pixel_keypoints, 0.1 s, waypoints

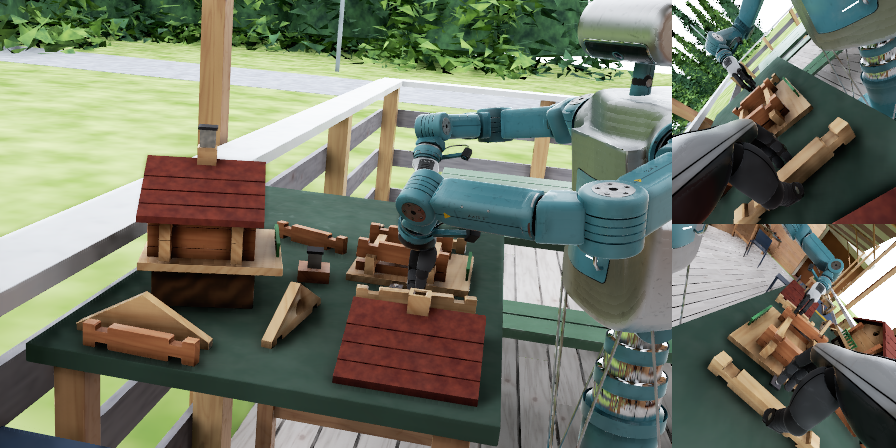R 194 -8 1731, -8 96 27, -28 24 -93, 38, tips 15 20 124, 21 73 125, 4 73 125. L 143 121 1350, -8 96 26, -9 26 -96, 32, tips 15 -23 124, 21 -70 126, 4 -71 125. Base. Camera 497, 8 -96 -27

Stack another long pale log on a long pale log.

R591415500587489498583497502t500499500i500500500m500500500 L588506501580610504580598498t500496500i500506500m500505500 B500501500
